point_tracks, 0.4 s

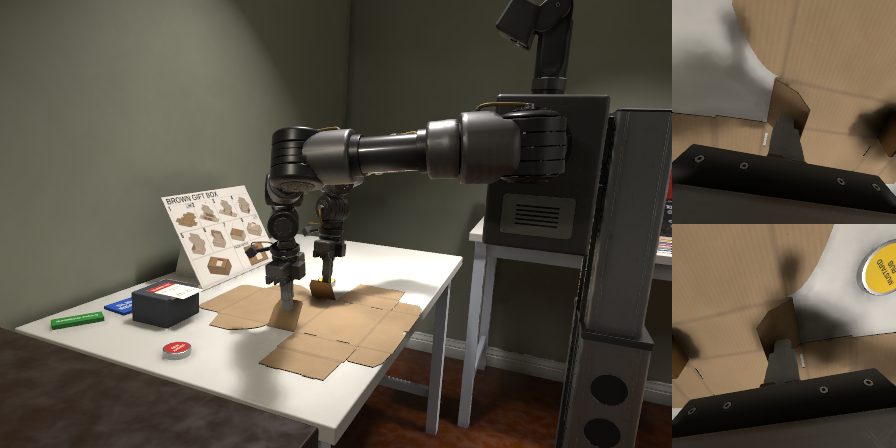R -27 163 1329, -8 99 10, 40 -6 92, 0. L -117 196 1144, 2 96 29, 41 -27 87, 0. Base. Camera 476, 4 -98 -19
0: (329.0, 238.6, 1.317)
1: (324.1, 281.2, 1.320)
2: (327.0, 280.0, 1.338)
10: (284.5, 257.4, 1.109)
11: (288.9, 301.9, 1.152)
12: (284.8, 305.4, 1.135)
base: (0.000, 0.000, 0.000)

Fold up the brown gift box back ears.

0: (328.4, 252.1, 1.325)
1: (320.4, 294.6, 1.307)
2: (323.3, 294.5, 1.326)
10: (284.4, 273.1, 1.118)
11: (292.8, 311.6, 1.178)
12: (289.0, 316.4, 1.162)
